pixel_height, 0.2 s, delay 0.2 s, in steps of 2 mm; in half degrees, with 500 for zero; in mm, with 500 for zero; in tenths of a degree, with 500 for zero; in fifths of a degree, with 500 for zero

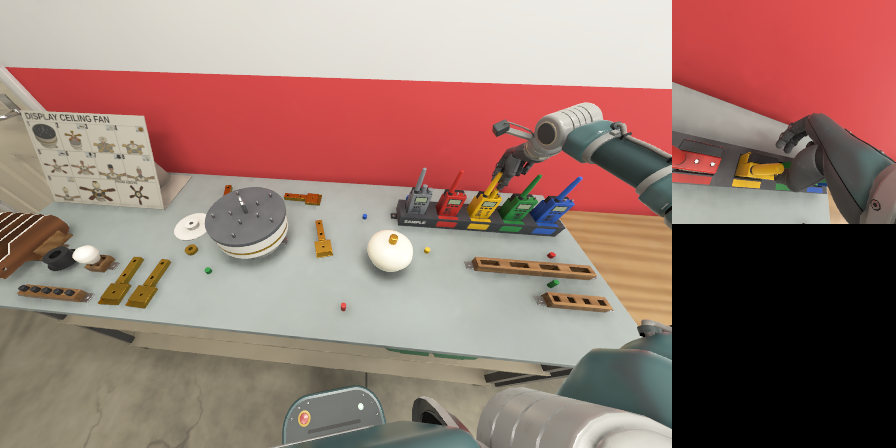R 472 416 510, -2 100 -9, 40 9 91, 24, tips 13 27 124, 24 66 126, 6 66 125, -10 40 66, -22 39 60. Base. Head -9 50. Camera 1379, 0 76 64, 100 0 0

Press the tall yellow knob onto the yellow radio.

R503174493500505497505t506498502i500502500m500502501r500500500l500500500 B500500500
